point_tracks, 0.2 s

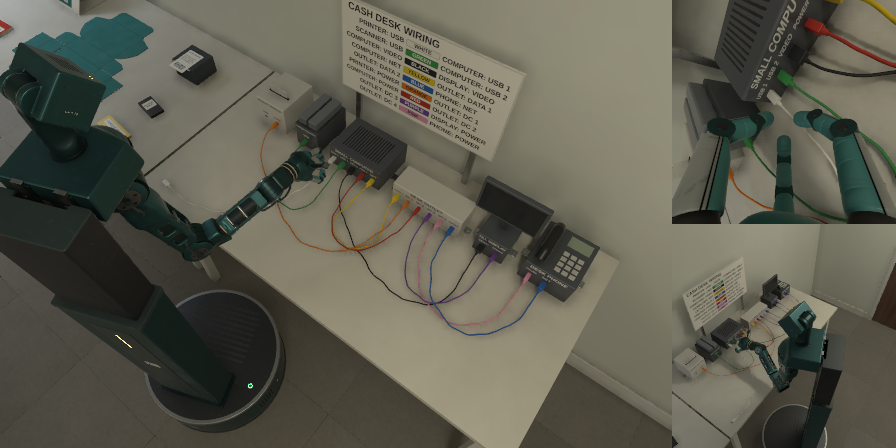R -58 -188 1543, 44 -13 89, -41 85 33, 28, tips 0 -23 153, 19 11 153, -19 11 153. Base. Camera 1292, -3 -53 -85
0: (297.9, 165.6, 1.437)
1: (319.9, 158.1, 1.535)
2: (314.0, 171.5, 1.551)
3: (0.000, -0.023, 0.153)
4: (0.019, 0.011, 0.153)
5: (-0.019, 0.011, 0.153)
base: (0.000, 0.000, 0.000)

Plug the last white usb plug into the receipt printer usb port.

0: (285.8, 175.1, 1.417)
1: (306.0, 165.1, 1.518)
2: (301.2, 179.4, 1.533)
4: (0.020, 0.011, 0.153)
5: (-0.020, 0.012, 0.153)
